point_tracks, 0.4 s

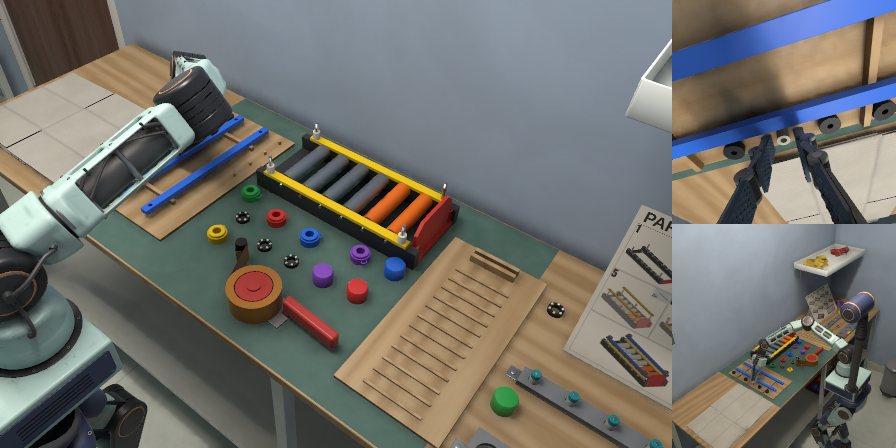R -402 -194 1432, -34 46 82, -63 54 -56, 29. Base. Camera 924, 2 -71 -70
0: (177.9, 114.9, 1.334)
1: (179.6, 140.0, 1.446)
2: (164.1, 149.1, 1.418)
base: (0.000, 0.000, 0.000)

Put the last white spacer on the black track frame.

0: (177.6, 117.6, 1.341)
1: (179.5, 142.3, 1.453)
2: (164.0, 151.4, 1.426)
